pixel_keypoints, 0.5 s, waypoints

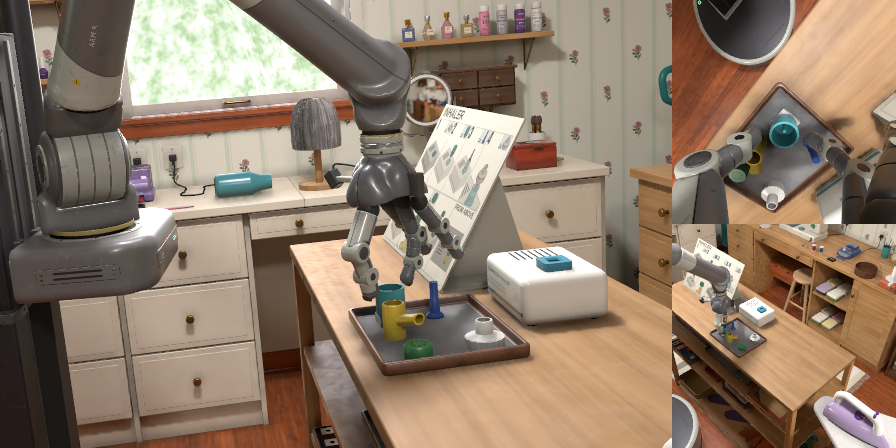R 76 75 1220, 7 98 20, 67 -19 71, 59, tips 0 -43 176, 30 125 156, 0 39 178, -30 125 156. Base. Camera 399, -8 -98 -20

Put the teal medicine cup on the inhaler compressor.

R548481505535615503571592505t500500500i500500501m500500500r500500501 B500500500
